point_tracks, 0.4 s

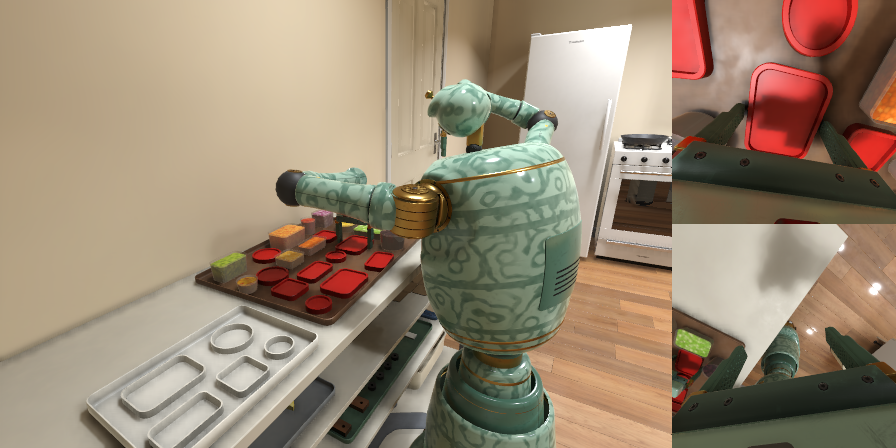R 459 -270 1366, 4 94 33, 97 -11 20, 110. L 63 61 1234, 4 95 32, -85 -13 51, 105. Base. Camera 484, -5 -94 -33
0: (459.7, 118.0, 1.326)
1: (441.4, 152.4, 1.353)
2: (472.9, 149.9, 1.379)
10: (352.6, 207.1, 1.195)
11: (337.9, 238.2, 1.266)
12: (370.2, 244.0, 1.202)
base: (0.000, 0.000, 0.000)

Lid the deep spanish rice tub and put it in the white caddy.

10: (352.6, 208.0, 1.196)
11: (342.8, 239.9, 1.256)
12: (364.7, 244.0, 1.213)
